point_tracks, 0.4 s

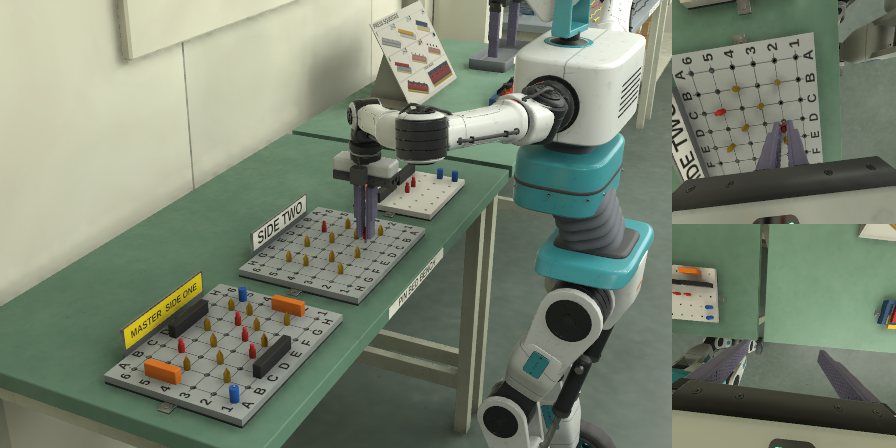R 443 -471 2371, 0 91 42, 50 -37 79, 128. L 63 15 1889, 1 91 42, 89 18 -41, 10. Base. Camera 856, -1 -91 -42
0: (504.7, 0.3, 2.320)
1: (491.3, 52.0, 2.313)
2: (510.8, 40.2, 2.429)
10: (364.7, 177.8, 1.838)
11: (371.1, 231.6, 1.882)
12: (358.1, 229.0, 1.895)
base: (0.000, 0.000, 0.000)

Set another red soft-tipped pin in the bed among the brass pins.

10: (365.3, 182.3, 1.842)
11: (369.0, 235.4, 1.889)
12: (360.4, 233.6, 1.897)
